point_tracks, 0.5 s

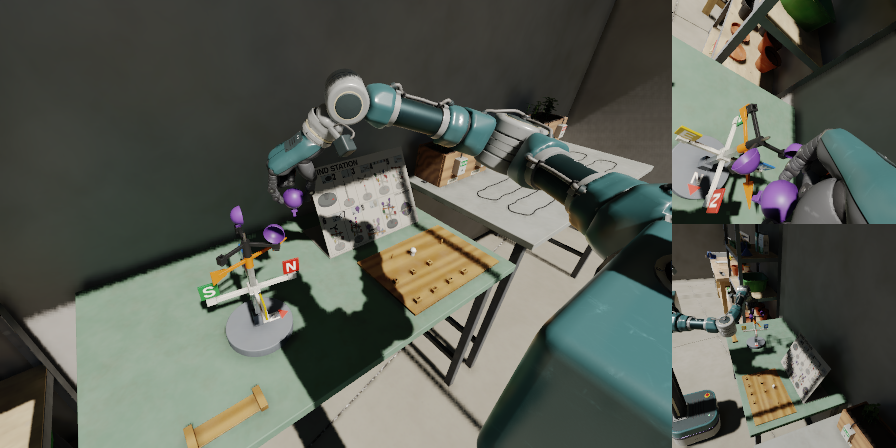R -88 -54 636, -2 68 73, -99 11 -12, 24, tips 15 19 125, 15 70 126, 7 44 68, -10 42 60, -22 41 54. Base. Camera 683, 2 -83 -56
0: (285.6, 145.2, 0.548)
1: (302.2, 195.3, 0.639)
2: (280.5, 197.4, 0.634)
3: (0.015, 0.019, 0.125)
4: (0.015, 0.070, 0.126)
5: (0.007, 0.044, 0.068)
6: (-0.010, 0.042, 0.060)
7: (-0.022, 0.041, 0.054)
base: (0.000, 0.000, 0.000)

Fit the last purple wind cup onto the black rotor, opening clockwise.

0: (244.6, 140.2, 0.506)
1: (257.9, 194.2, 0.598)
2: (243.2, 198.3, 0.586)
3: (0.015, 0.025, 0.124)
4: (0.016, 0.065, 0.125)
5: (0.006, 0.044, 0.068)
6: (-0.011, 0.042, 0.059)
7: (-0.021, 0.041, 0.054)
